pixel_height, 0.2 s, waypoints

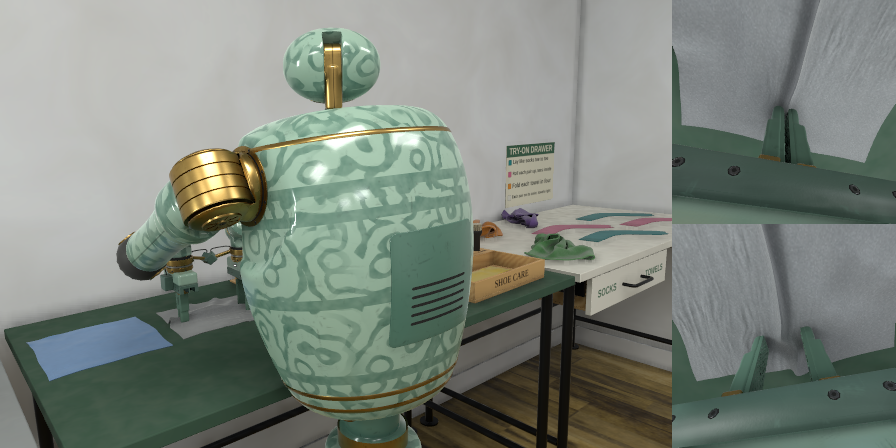R -255 452 1369, -1 100 -1, -58 0 81, 37. L -395 453 1279, 0 100 0, 59 0 -81, 2. Base. Camera 466, -1 18 98, 100 3 0

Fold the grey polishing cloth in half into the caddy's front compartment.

R245303010500500500495 L183317010500500500498 B500500500
